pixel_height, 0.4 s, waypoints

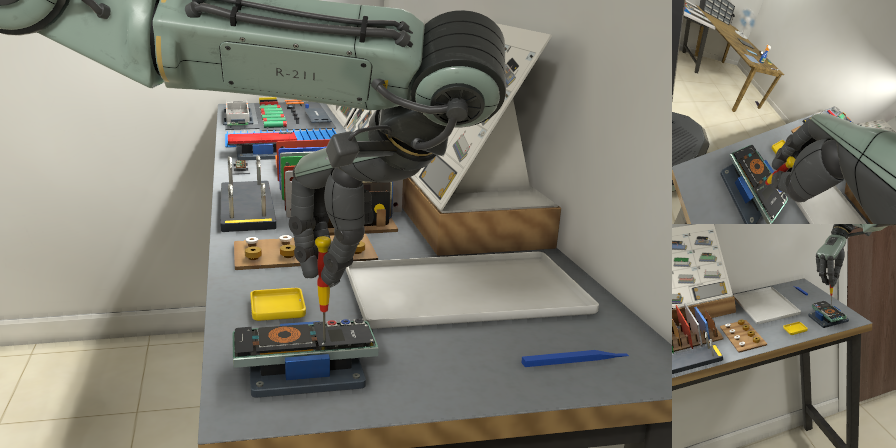R -10 287 649, -9 99 8, -56 -12 82, 1, tips 21 45 148, 31 66 151, 8 63 149, -14 50 69. Base. Camera 425, 0 35 94, 100 0 0

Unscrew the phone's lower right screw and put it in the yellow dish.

R324258144500539500499t501503499i499495498m500500500r500500501
